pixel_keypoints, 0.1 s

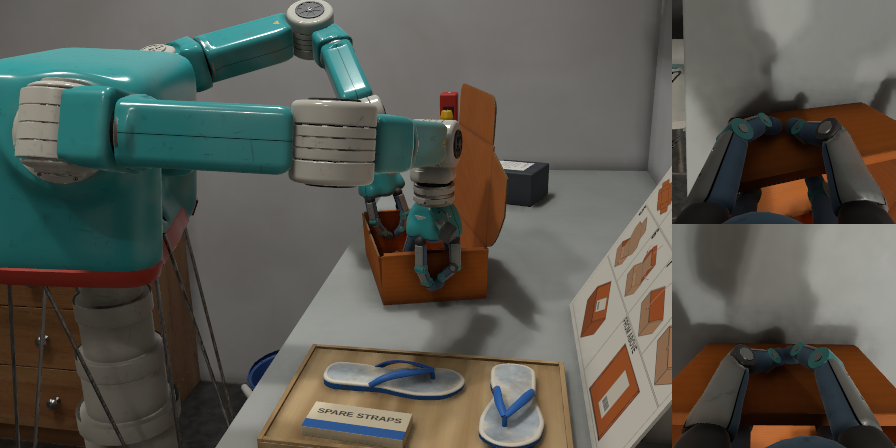R 149 88 1088, 4 96 29, -76 -16 63, 12, tips 0 -5 120, 5 0 121, 0 20 119, -20 0 119. L 103 12 1313, 26 92 29, 65 -39 65, 10, tips 0 11 123, 12 0 122, 0 -12 123, -12 0 122. Base. Camera 447, -4 -95 -30

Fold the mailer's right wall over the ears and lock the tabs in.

R596476500602590504591587497t500500500i500500500 L539417500558506498551513503t500477485i470502477m501534473r535501467
